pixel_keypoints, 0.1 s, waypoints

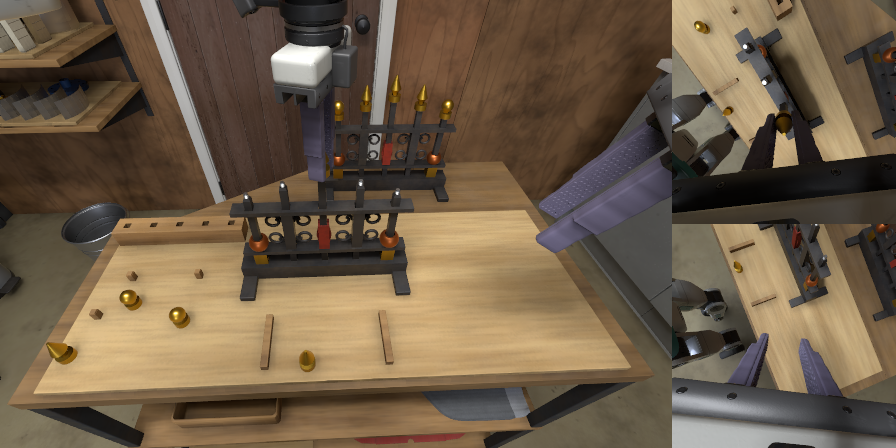R 238 -3 336, -30 54 78, 46 -64 62, 47. L -22 -85 454, 1 70 72, 31 -68 66, 24. Base. Head -3 46. Camera 531, 0 -70 -72

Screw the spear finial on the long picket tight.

R845370501714525503717466502 L479287500494406485472419517 B500500500 E501500
